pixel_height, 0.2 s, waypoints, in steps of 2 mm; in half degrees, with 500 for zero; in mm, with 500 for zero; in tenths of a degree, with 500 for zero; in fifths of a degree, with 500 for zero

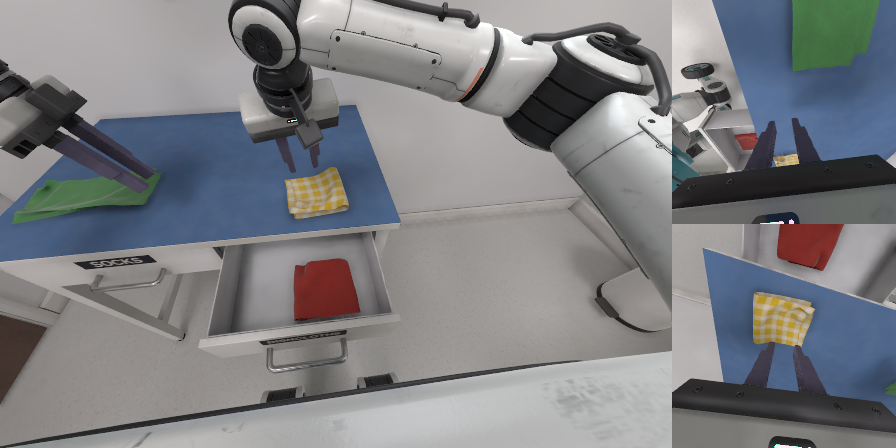R -67 285 385, -2 92 40, -97 8 -24, 35. L -370 287 339, 42 90 8, -20 0 98, 30. Base. Head -7 52. Camera 1147, 0 78 62, 100 0 0

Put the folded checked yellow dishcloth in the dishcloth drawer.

R317159432497502507503 L141177430500500500500 B500500500 E501500
